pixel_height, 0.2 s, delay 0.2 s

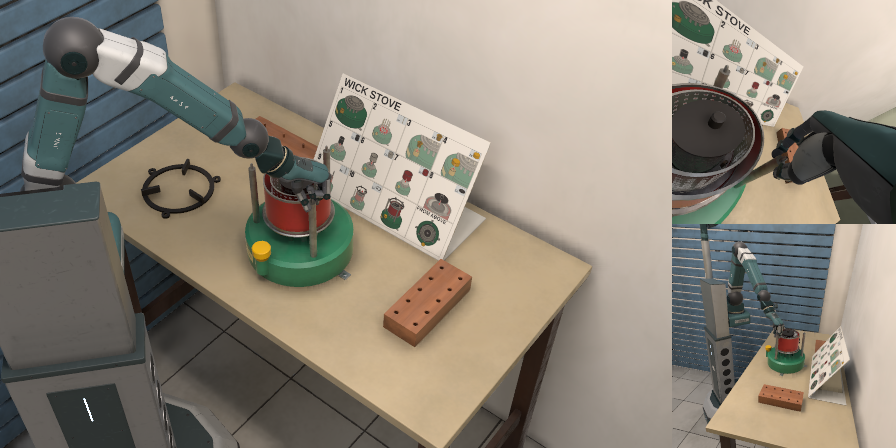R -51 1191 1277, 4 100 1, 98 -4 20, 0, tips 8 36 125, 23 56 126, 7 44 69. Base. Camera 1427, 0 70 71, 100 0 0

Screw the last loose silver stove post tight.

R311202235500500500500t511512495i495490495m500500500 B500500500
